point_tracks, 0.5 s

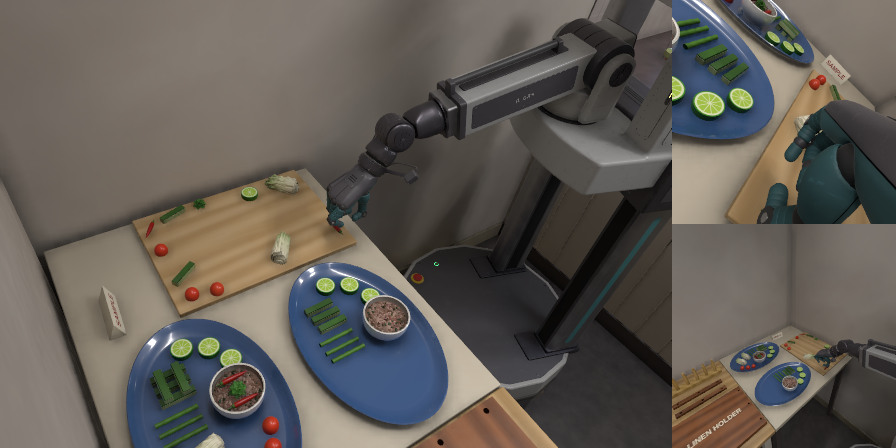R 22 1 1155, -10 72 69, -80 35 -48, 10, tips 17 26 104, 18 66 105, 6 36 87, -9 32 79, -18 33 71. Base. Camera 879, 9 -71 -70
0: (351.5, 182.0, 1.072)
1: (350.2, 220.9, 1.162)
2: (339.5, 225.7, 1.147)
3: (0.017, 0.026, 0.104)
4: (0.018, 0.066, 0.105)
5: (0.006, 0.036, 0.087)
6: (-0.009, 0.032, 0.079)
7: (-0.018, 0.033, 0.071)
base: (0.000, 0.000, 0.000)

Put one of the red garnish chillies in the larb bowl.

0: (340.4, 178.4, 1.133)
1: (339.5, 215.7, 1.222)
2: (330.5, 219.5, 1.210)
3: (0.017, 0.030, 0.105)
4: (0.018, 0.065, 0.105)
6: (-0.009, 0.032, 0.078)
7: (-0.018, 0.032, 0.071)
